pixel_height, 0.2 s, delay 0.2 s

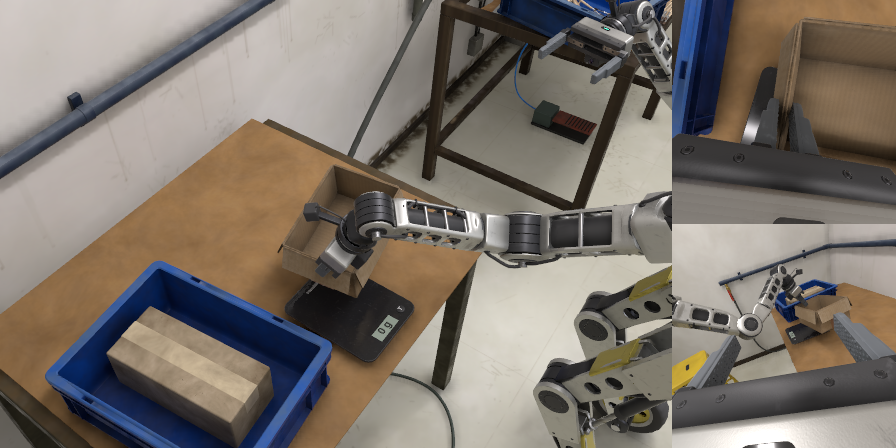R 442 744 1110, -75 10 -65, -65 4 76, 110. L -29 965 794, -39 89 23, 50 0 86, 14. Camera 1130, -1 73 68, 100 1 0

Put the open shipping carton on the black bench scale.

R569063386 L319295165500501500486
